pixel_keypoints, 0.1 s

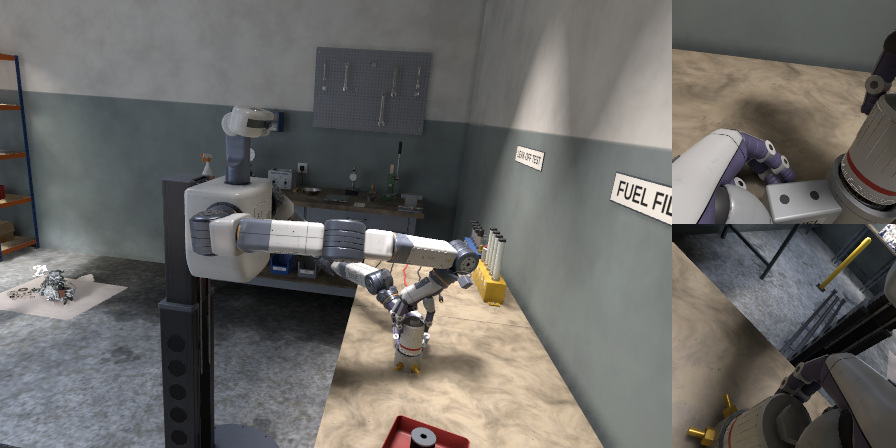R 201 271 1127, -7 96 26, -100 -5 -7, 50, tips 14 13 125, 24 79 125, 6 78 125, -10 43 56, -22 42 51. L 208 342 1228, -16 81 -57, -99 -11 13, 42, tips 15 -18 124, 24 -75 126, 6 -75 125, -10 -40 66, -22 -39 60. Base. Camera 1531, 7 -96 -26

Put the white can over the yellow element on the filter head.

R579589501585652501564652502t504536491i498482497m500483496r500499500l501500500 L574620500561675500580679501t500501500i500499500m500499500r500500500l500500500 B500500500
